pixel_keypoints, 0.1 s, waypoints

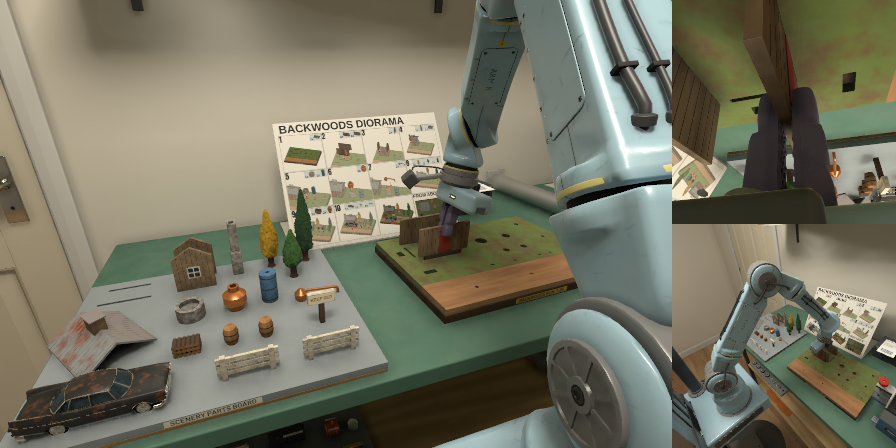R 209 8 694, -16 93 32, 32 36 -88, 5. Base. Camera 370, -3 -92 -39

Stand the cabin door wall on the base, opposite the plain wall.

R624417502604504498609509505 B500500500
